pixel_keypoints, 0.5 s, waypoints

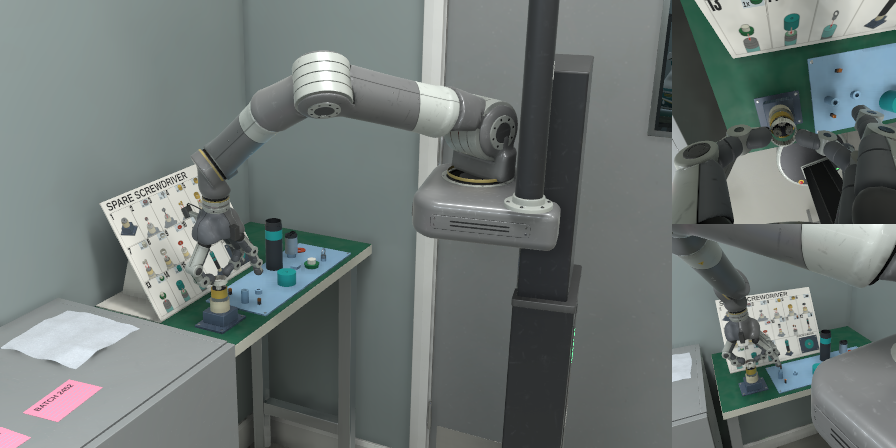R -263 121 2012, -3 89 46, 65 -33 68, 29, tips 0 -28 158, 30 97 176, 0 24 160, -30 94 176. Base. Camera 899, 0 -94 -34

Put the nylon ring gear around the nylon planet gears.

R381512502377587504389579499t500505498i500500500m500491496r500500500 B500500500
